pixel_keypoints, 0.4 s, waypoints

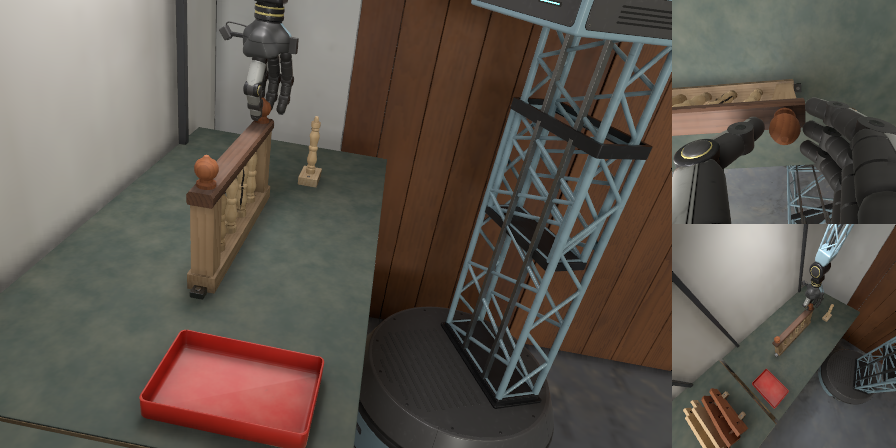R -159 -260 1112, -14 87 48, 25 -44 86, 47, tips 0 -36 176, 30 33 178, 0 34 178, -30 33 178. Camera 571, 13 -86 -49

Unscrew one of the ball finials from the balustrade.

R431236500414321512439320488t500503500i500497500m500497500r500497500
